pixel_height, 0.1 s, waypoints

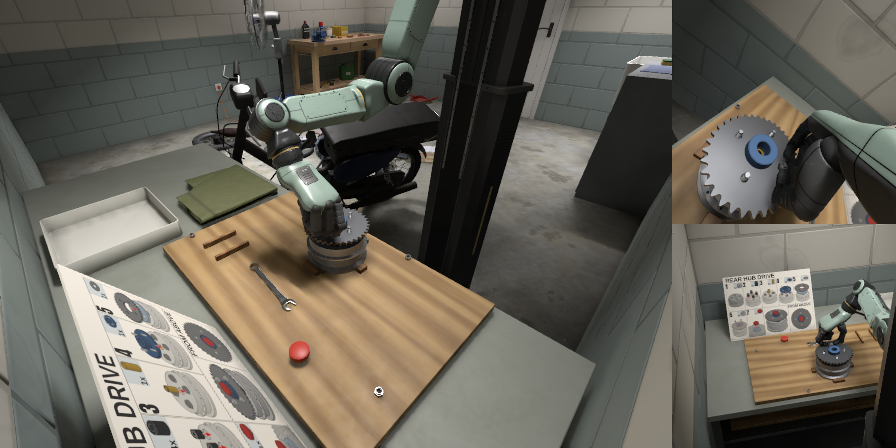R -39 426 588, 2 100 -2, 68 -2 -73, 8, tips 20 37 128, 24 76 130, 8 52 89, -13 49 80. Base. Camera 534, -1 56 83, 100 2 0

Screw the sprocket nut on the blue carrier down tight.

R321231109499500499501t507499501i500500501m500500500r500500500 B500500500
